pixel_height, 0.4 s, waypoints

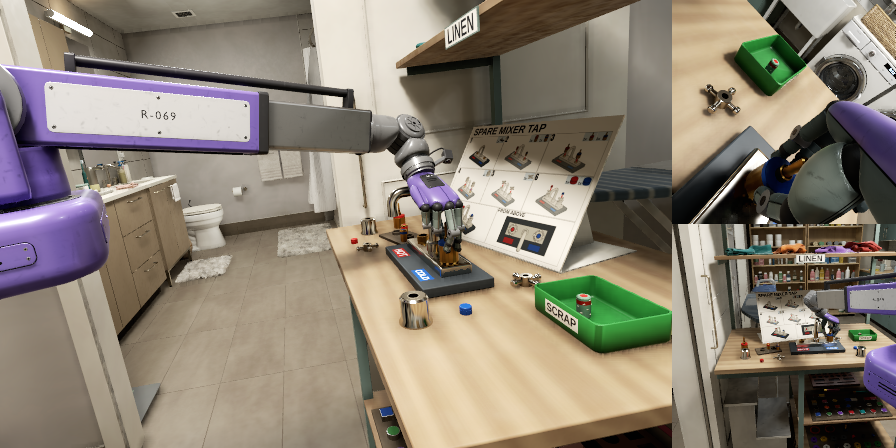R 178 227 724, 0 100 -1, 28 0 -96, 25, tips 22 27 122, 23 68 123, 4 65 122, -8 28 65, -17 31 57. Base. Camera 304, -3 22 97, 99 13 0

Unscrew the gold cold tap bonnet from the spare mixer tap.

R447241077500462499486t492527489i498481495m501489495r500501498l501501501 B501500500
